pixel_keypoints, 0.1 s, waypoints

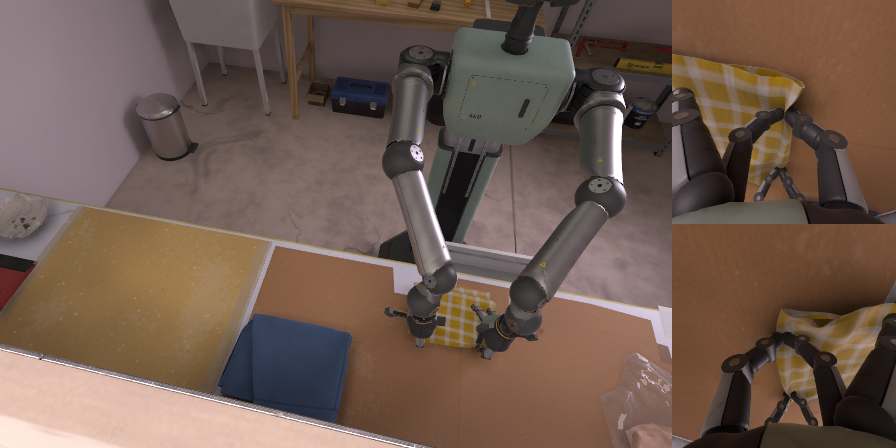R 236 304 1160, 15 54 83, 19 -84 51, 0, tips 0 -9 146, 23 102 129, 0 4 148, -23 102 129. L 394 326 1143, -12 50 86, -18 84 -51, 0, tips 0 9 146, 23 -97 134, 0 -6 148, -23 -98 133. Base. Camera 1979, 1 -61 -79

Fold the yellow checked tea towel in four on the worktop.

R584639503583667503584656502t500515492i500496504m500477487r500496503 L662658500642682500642671500t500473485i500504503m500539473r500504504 B500500500
